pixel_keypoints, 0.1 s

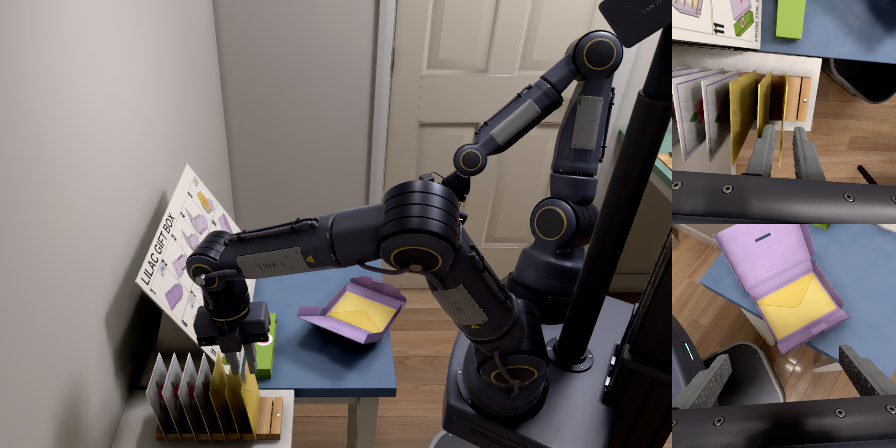R 179 57 1242, -47 86 19, -59 -46 67, 110. L -154 237 949, 9 83 56, 100 -8 -4, 18. Base. Camera 880, 1 -83 -56

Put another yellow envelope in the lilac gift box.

R607466500 L401643513423720513400721512 B500500500
